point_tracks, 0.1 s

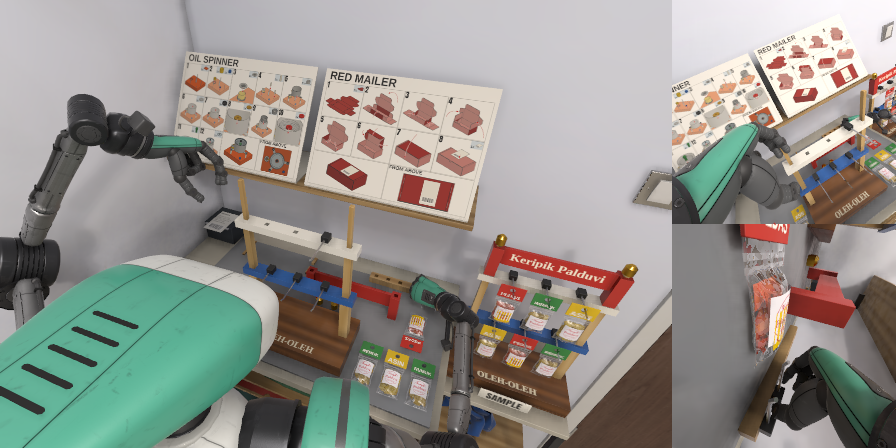R 277 203 1091, 29 -10 95, -94 -22 26, 16, tips 15 25 124, 15 68 126, 6 43 74, -10 40 66, -21 39 59. L -252 -73 690, 33 77 55, -48 63 -61, 43, tips 15 -18 125, 24 -76 126, 7 -76 126, -10 -40 66, -21 -39 59. Base. Camera 841, 3 -81 -59
0: (421.3, 299.3, 0.977)
1: (429.1, 289.1, 1.086)
2: (417.7, 286.1, 1.096)
3: (0.015, 0.025, 0.124)
4: (0.015, 0.068, 0.126)
5: (0.006, 0.043, 0.074)
6: (-0.010, 0.040, 0.066)
7: (-0.021, 0.039, 0.059)
10: (173.1, 130.7, 0.624)
11: (196.8, 195.4, 0.670)
12: (219.1, 177.3, 0.709)
13: (0.015, -0.018, 0.125)
14: (0.024, -0.076, 0.126)
15: (0.007, -0.076, 0.126)
16: (-0.010, -0.040, 0.066)
17: (-0.021, -0.039, 0.059)
base: (0.000, 0.000, 0.000)

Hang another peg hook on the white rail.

0: (421.4, 299.3, 0.977)
1: (429.2, 289.2, 1.087)
2: (417.7, 286.1, 1.096)
6: (-0.010, 0.040, 0.065)
10: (173.3, 130.7, 0.624)
11: (196.9, 195.4, 0.671)
12: (219.3, 177.2, 0.709)
14: (0.024, -0.075, 0.126)
16: (-0.010, -0.040, 0.065)
17: (-0.021, -0.039, 0.060)
